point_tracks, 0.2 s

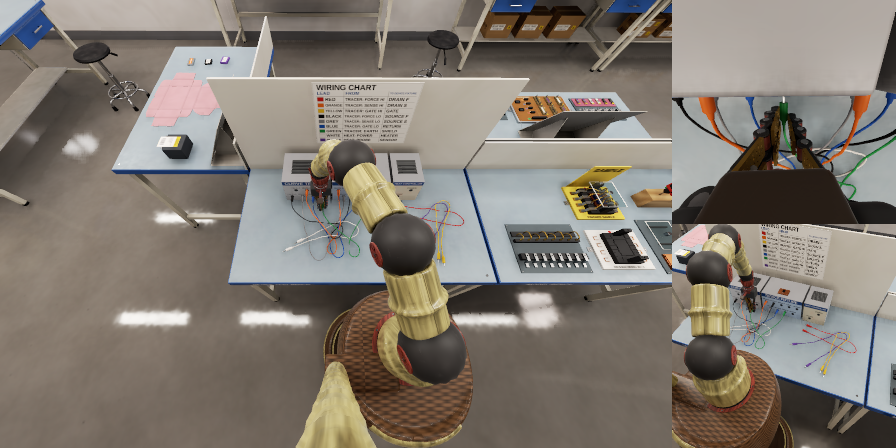R -67 -93 1197, 0 45 89, 100 -3 2, 11. Base. Head 0 63. Camera 1084, 0 -44 -90
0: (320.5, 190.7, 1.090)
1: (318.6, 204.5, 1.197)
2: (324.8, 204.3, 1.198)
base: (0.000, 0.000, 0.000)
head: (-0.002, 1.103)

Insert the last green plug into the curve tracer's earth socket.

0: (320.7, 190.4, 1.091)
1: (320.0, 204.0, 1.198)
2: (324.0, 203.9, 1.199)
